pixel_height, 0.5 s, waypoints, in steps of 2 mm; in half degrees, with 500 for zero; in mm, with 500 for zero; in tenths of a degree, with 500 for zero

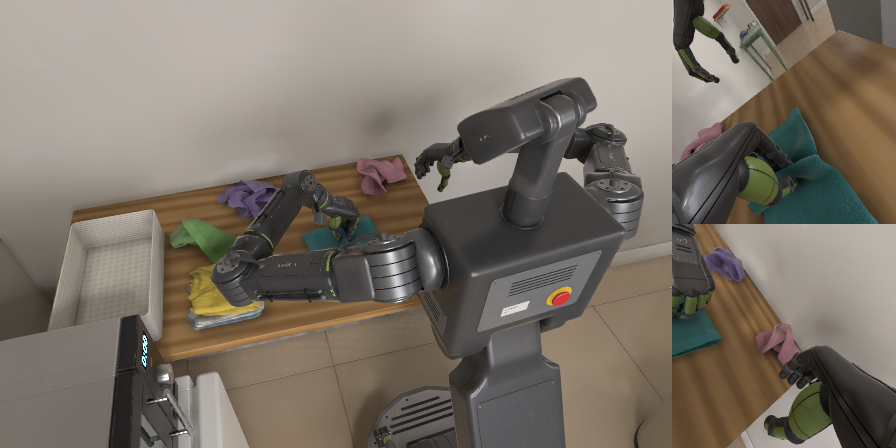R 224 843 1002, -5 100 6, -67 -8 74, 52, tips 15 13 125, 21 80 125, 4 80 125, -12 81 122, -28 83 109. L -8 942 901, 0 100 0, -95 0 -31, 4, tips 15 -32 125, 20 -52 126, 4 -52 126, -13 -48 122, -28 -49 110. Base. Camera 1863, -2 71 71, 100 3 0

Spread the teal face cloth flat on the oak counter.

R430180510500500500501t500500500i500501501m500500500r500500500l500500501 L345232465500499500496t503476491i500513495m500507497r500501500l500500500 B500500500
